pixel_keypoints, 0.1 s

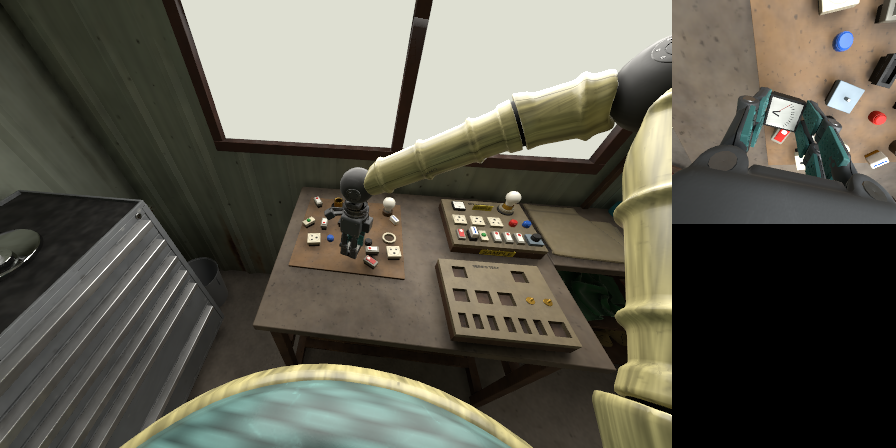R 51 67 777, -1 70 72, 44 -64 63, 44. Base. Camera 689, 0 -71 -71

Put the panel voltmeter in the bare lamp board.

R541492484533543488538524481 B500500500
